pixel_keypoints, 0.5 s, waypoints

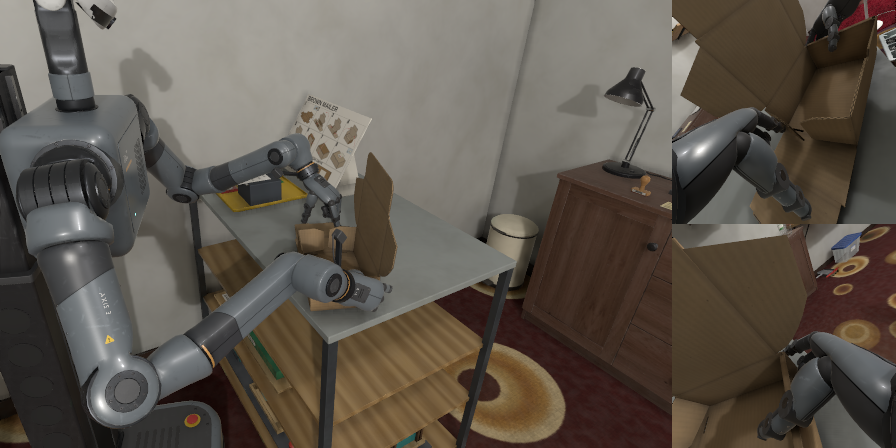R 61 134 1000, -5 4 100, 91 40 3, 68, tips 17 -10 122, 29 105 124, 6 44 75, -13 40 67. L -35 1 1226, -4 89 45, -89 -24 39, 71, tips 17 13 122, 29 -105 124, 6 -44 75, -13 -41 67. Base. Camera 1447, 5 -89 -46

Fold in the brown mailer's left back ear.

R533604504509584504543605504t489504500i500500500m500501500r500500500 L498451464483506466510519466t500499501i500498500m500500500r500500500 B500500500
